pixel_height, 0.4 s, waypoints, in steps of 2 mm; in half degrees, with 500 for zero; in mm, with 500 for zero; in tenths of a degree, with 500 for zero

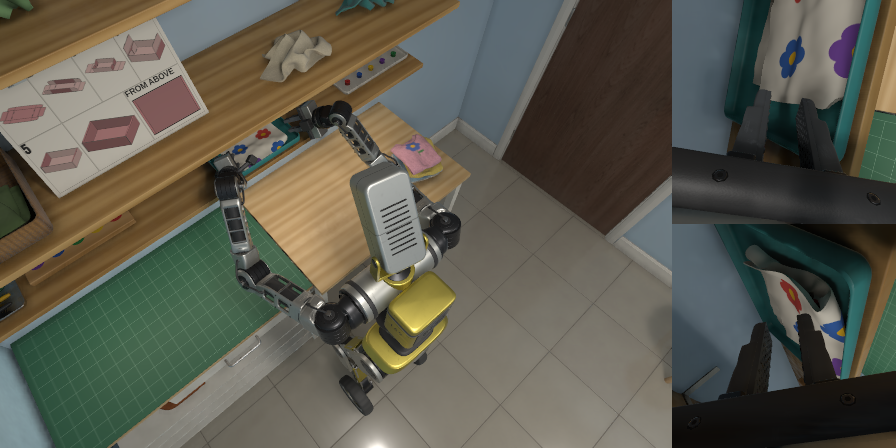R -180 1053 994, -81 51 29, 37 82 -43, 23. L -351 1054 845, -14 51 85, 37 82 -43, 23. Base. Camera 2303, -2 86 50, 100 3 0

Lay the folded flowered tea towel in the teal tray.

R290123626500500500500 L232161626500500500500 B500500500
